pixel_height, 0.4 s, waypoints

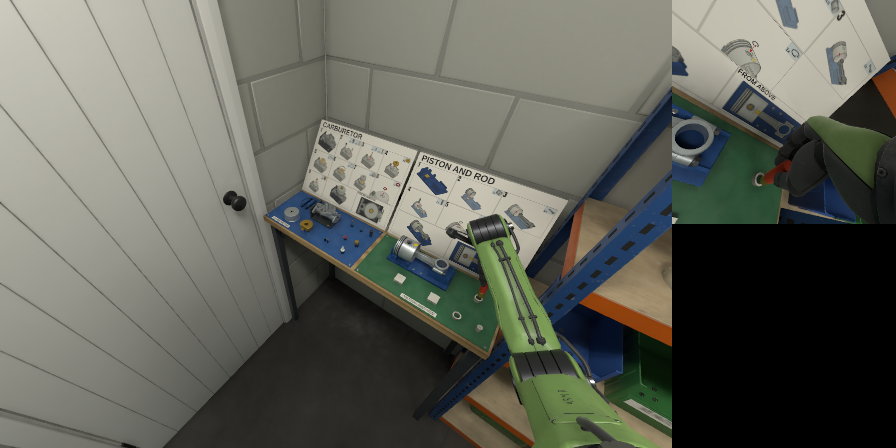R 414 620 424, 5 96 -29, 80 14 59, 8, tips 15 35 124, 23 58 125, 6 58 125, -10 43 56. Base. Camera 703, 0 69 72, 100 0 0

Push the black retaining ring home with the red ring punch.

R484280076499500501492t504527488i498484494m500486493r500500500 B500500500
